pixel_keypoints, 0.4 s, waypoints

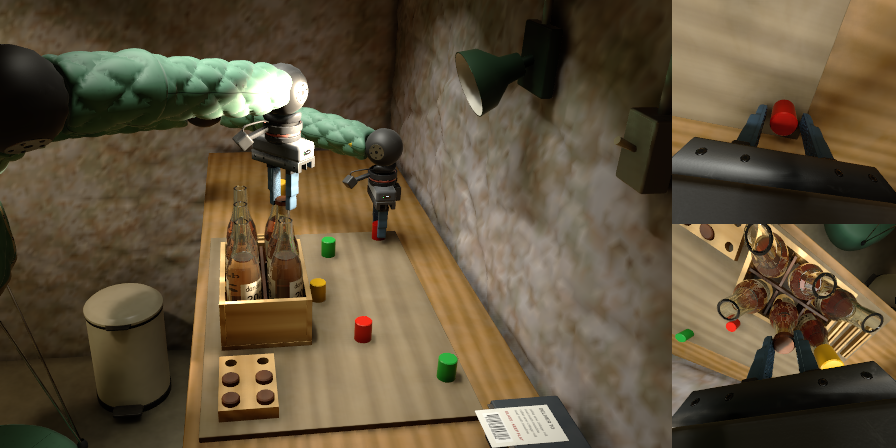R -98 -44 1241, -3 90 43, -80 -28 53, 27. L 106 10 1643, -3 90 43, -15 -43 89, 47. Camera 756, 3 -90 -43

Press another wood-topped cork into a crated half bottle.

R446372501450467506442462495 L545436499539495500545512500
